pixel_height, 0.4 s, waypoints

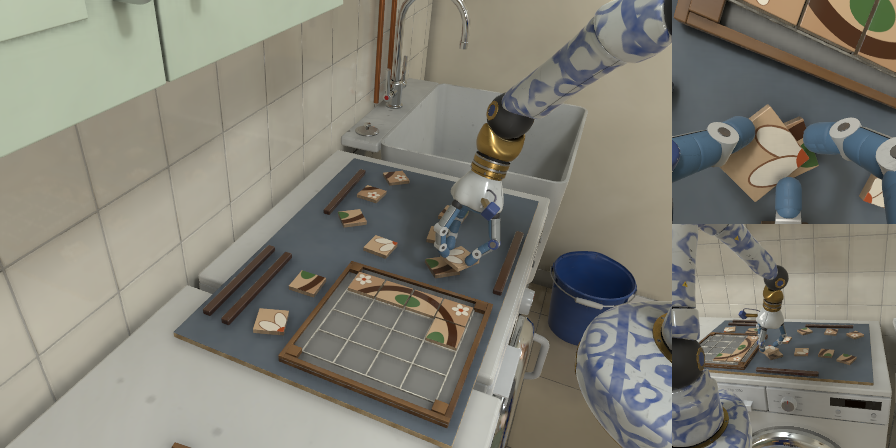R 223 580 798, -25 95 -17, -82 -12 57, 39, tips 0 -29 146, 19 11 144, -25 18 147. Base. Camera 651, 1 55 83, 100 -2 0

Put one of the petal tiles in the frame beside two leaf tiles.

R425287070497452499485t500506498i500500499m506493497 B500500500
